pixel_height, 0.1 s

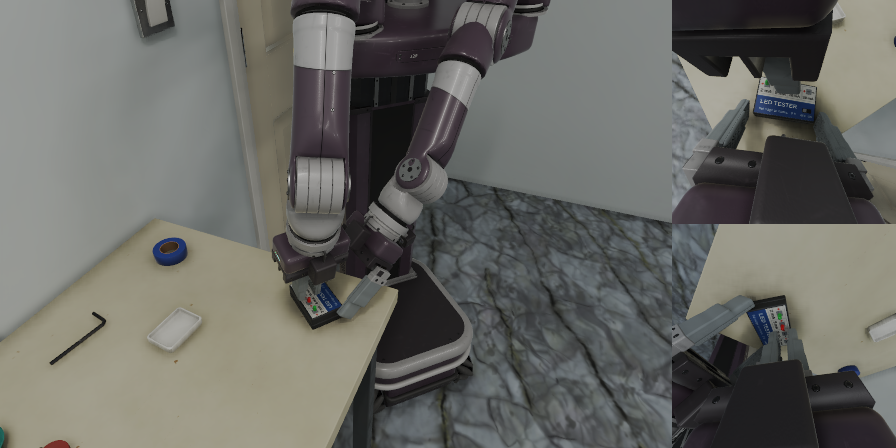R -52 502 499, -12 96 23, -88 0 -48, 14. L -14 533 524, -62 71 -33, -48 0 88, 94. Camera 559, -1 61 79, 100 1 0

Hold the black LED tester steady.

R305285057 L330289024500500500500
